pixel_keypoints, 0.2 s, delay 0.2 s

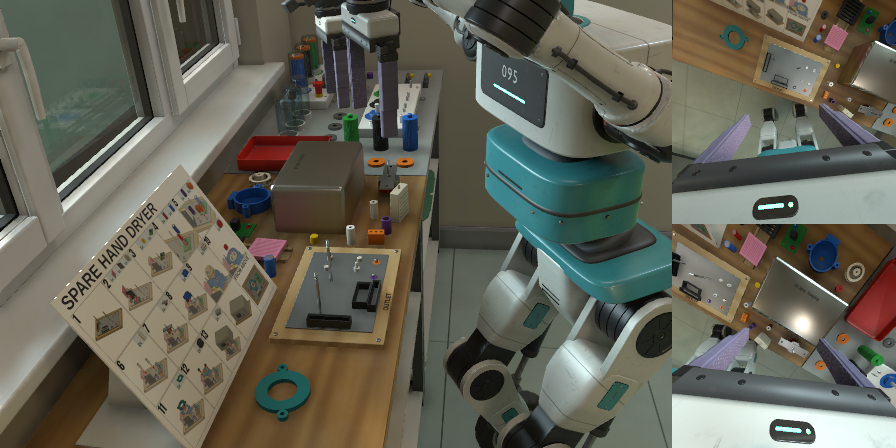R 3 -277 1474, 9 91 41, -19 -39 90, 128. L 60 -176 1104, 8 86 50, -30 -46 84, 128. Base. Camera 764, -8 -86 -50

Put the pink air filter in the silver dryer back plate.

R484236515489327499490317506 L533224500 B500500500
